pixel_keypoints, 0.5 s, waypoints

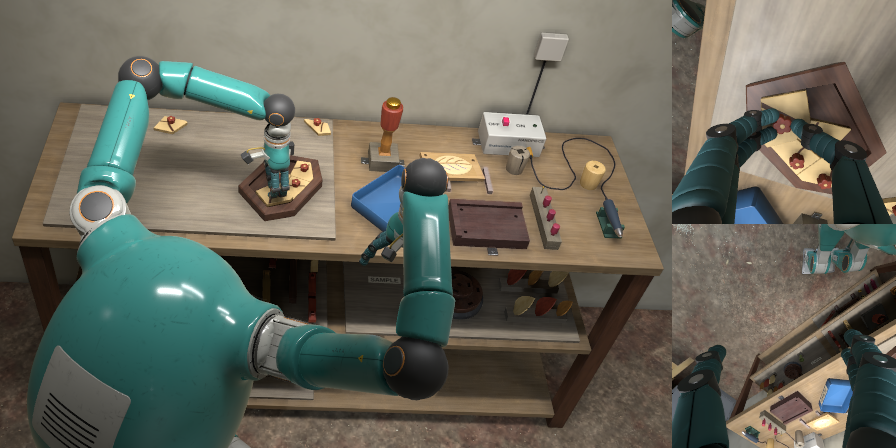R 119 91 1421, -9 68 72, -82 -47 34, 126, tips 0 -75 146, 12 74 147, -12 74 147. L -149 -86 1894, -10 70 71, -36 -69 63, 13, tips 0 16 145, 12 -13 147, -12 -15 147. Base. Camera 2190, 9 -69 -72

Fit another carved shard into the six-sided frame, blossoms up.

R575507500 L440392504436445501439453506t500495499i500503499m500504498 B500500500
